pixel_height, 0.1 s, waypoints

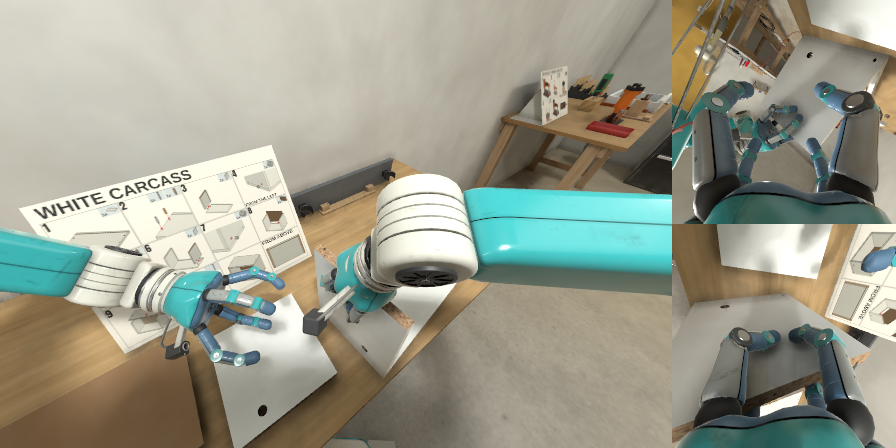R 19 318 196, -22 92 33, 7 -33 94, 18, tips 0 -15 121, 16 0 122, 0 17 123, -16 0 122. L -103 319 151, 95 30 -13, -27 94 21, 86, tips 0 50 123, 49 0 123, 0 -50 123, -50 0 123. Base. Head 2 42. Camera 481, 0 67 74, 100 0 0

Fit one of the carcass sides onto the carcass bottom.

R359294164500477499485t500535469i456500449m500454444r544500448 L265316162500500500501t500500500i501500499m500500500r500500500 B500500500 E498498
